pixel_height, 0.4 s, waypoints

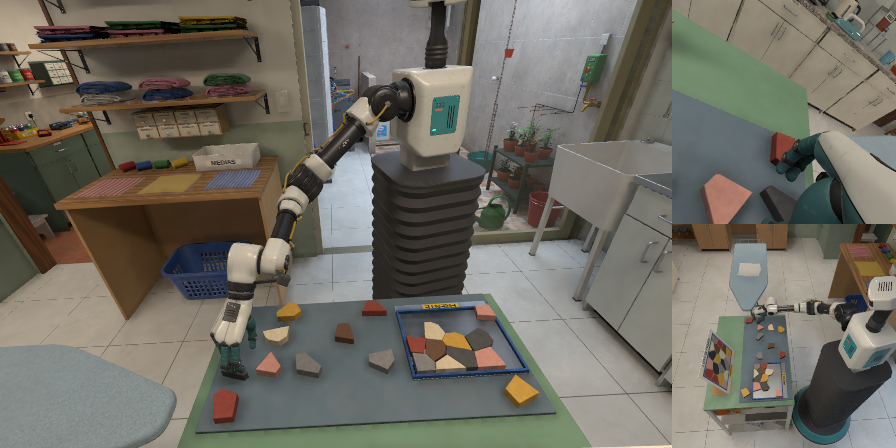R -245 602 466, 1 100 0, -28 0 -96, 47, tips 15 16 125, 24 78 125, 7 78 125, -10 40 66, -21 40 59. Base. Camera 674, -3 49 87, 100 6 0

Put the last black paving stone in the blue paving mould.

R229358061501505500499t500500500i500500500m500500500r500500500l500500500 B500500500
